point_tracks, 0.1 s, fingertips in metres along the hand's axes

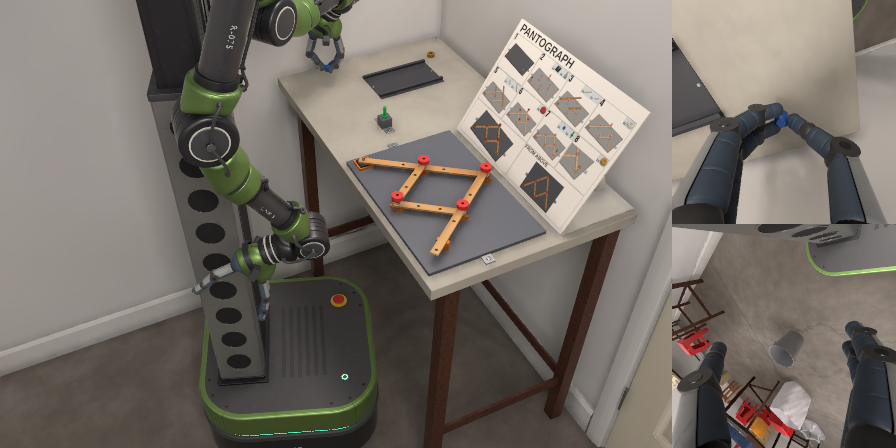R -221 161 1519, -48 73 49, 87 36 33, 126, tips 0 -75 146, 12 74 147, -12 74 147. L -25 -423 1914, 4 72 69, -100 1 4, 4, tips 0 11 145, 12 -10 146, -12 -10 147. Base. Camera 1869, -4 -73 -69
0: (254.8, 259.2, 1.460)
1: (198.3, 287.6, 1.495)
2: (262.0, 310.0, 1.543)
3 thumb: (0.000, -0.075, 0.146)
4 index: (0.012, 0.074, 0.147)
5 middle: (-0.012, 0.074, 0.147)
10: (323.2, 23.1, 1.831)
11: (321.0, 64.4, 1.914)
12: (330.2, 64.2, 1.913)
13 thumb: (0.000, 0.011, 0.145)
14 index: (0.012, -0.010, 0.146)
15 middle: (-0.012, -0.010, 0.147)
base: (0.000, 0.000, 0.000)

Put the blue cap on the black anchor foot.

0: (254.8, 259.3, 1.460)
1: (198.2, 287.7, 1.495)
2: (261.9, 310.1, 1.543)
10: (330.1, 15.7, 1.803)
11: (328.4, 57.8, 1.886)
12: (336.0, 57.9, 1.884)
13 thumb: (0.000, 0.002, 0.141)
14 index: (0.012, -0.003, 0.143)
15 middle: (-0.012, -0.002, 0.144)
